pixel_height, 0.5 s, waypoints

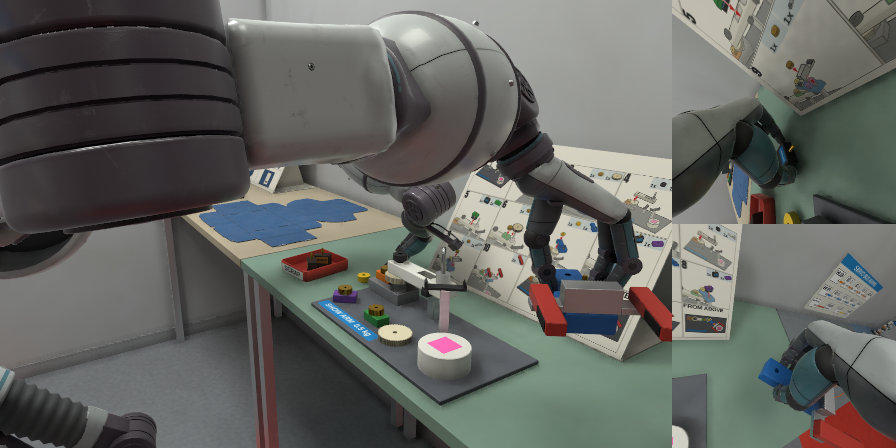R 291 262 608, 0 100 0, 99 0 -16, 29, tips 22 33 153, 30 83 154, 5 83 155. L 136 445 1171, -51 81 27, -47 0 -88, 27, tips 21 -26 153, 22 -92 154, 9 -54 93. Base. Camera 458, -1 28 96, 100 2 0

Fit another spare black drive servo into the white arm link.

R571282197500500500485t503538486i499475491m501485494 L396264010500500500492t500494500i500506500m500500500 B500500500
